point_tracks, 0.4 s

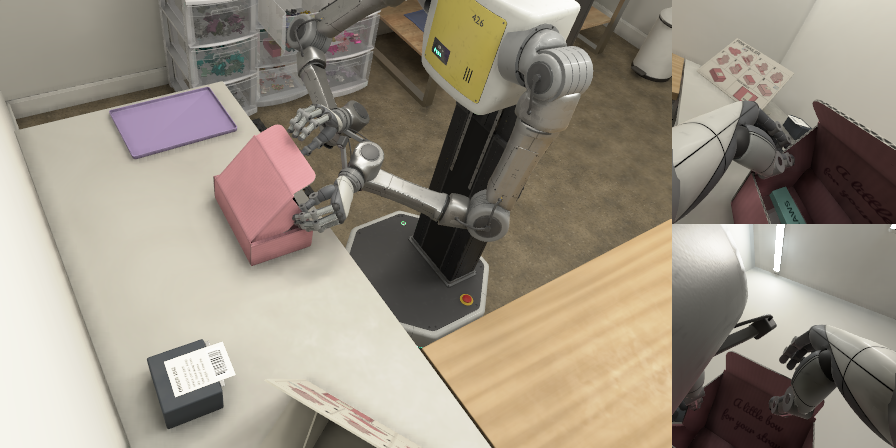R -79 -184 1342, -63 68 -38, -3 -51 -86, 54, tips 13 16 134, 24 87 135, 6 85 135, -11 85 132. L -84 -16 1310, -92 39 -4, -31 -63 71, 0, tips 17 -42 134, 25 -57 135, 7 -55 135, -11 -49 130. Base. Camera 1095, 11 -65 -75
0: (333.7, 112.4, 1.388)
1: (302.0, 153.4, 1.374)
2: (299.5, 133.4, 1.310)
3: (0.013, 0.016, 0.134)
4: (0.024, 0.087, 0.135)
5: (0.006, 0.085, 0.135)
6: (-0.011, 0.085, 0.132)
10: (346.6, 195.2, 1.315)
11: (296.7, 213.2, 1.317)
12: (299.0, 218.7, 1.303)
13: (0.017, -0.042, 0.134)
14: (0.025, -0.057, 0.135)
15: (0.007, -0.055, 0.135)
16: (-0.011, -0.049, 0.130)
base: (0.000, 0.000, 0.000)

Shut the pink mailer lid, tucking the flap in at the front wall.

0: (341.1, 87.7, 1.316)
1: (308.9, 132.9, 1.329)
2: (299.5, 113.7, 1.265)
3: (0.013, 0.015, 0.133)
4: (0.024, 0.086, 0.136)
6: (-0.011, 0.086, 0.132)
10: (346.5, 195.3, 1.315)
11: (296.7, 213.3, 1.317)
12: (299.0, 218.9, 1.302)
13: (0.016, -0.067, 0.123)
14: (0.021, -0.041, 0.127)
15: (0.006, -0.047, 0.131)
16: (-0.011, -0.048, 0.130)
